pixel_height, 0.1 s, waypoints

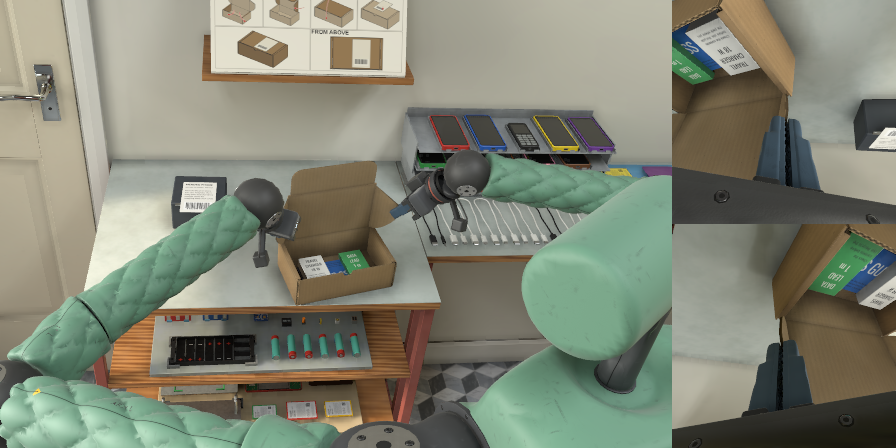R 207 914 1244, -51 77 38, -56 4 -83, 2. L -44 915 1151, 14 77 62, -96 -5 27, 2. Base. Camera 1062, 5 61 79, 100 -8 0

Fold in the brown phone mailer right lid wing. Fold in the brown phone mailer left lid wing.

R393215144504523504498 L282233143506476499498 B499500500
